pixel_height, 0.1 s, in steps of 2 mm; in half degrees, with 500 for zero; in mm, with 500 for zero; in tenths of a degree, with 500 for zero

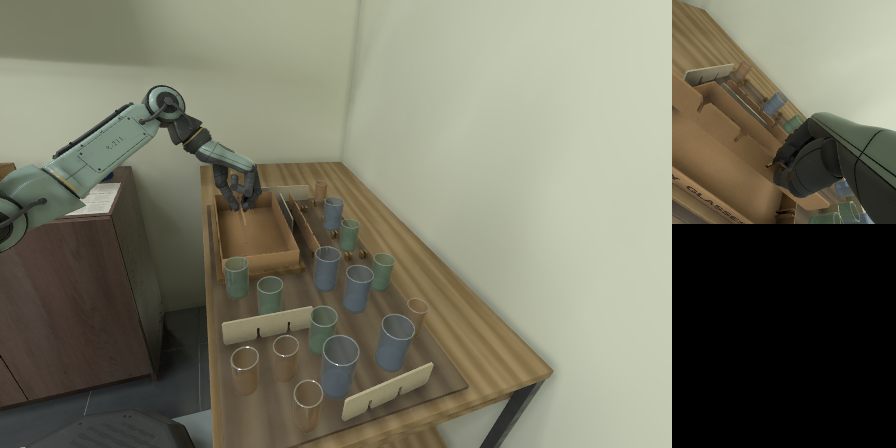R -199 385 718, 12 98 -14, 94 -6 35, 0, tips 20 47 148, 30 65 150, 9 66 149, -14 52 67. Base. Camera 1331, 5 50 86, 99 -10 0

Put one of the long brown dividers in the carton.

R237205470500500501500t502515495i498492497m499495498r500500500
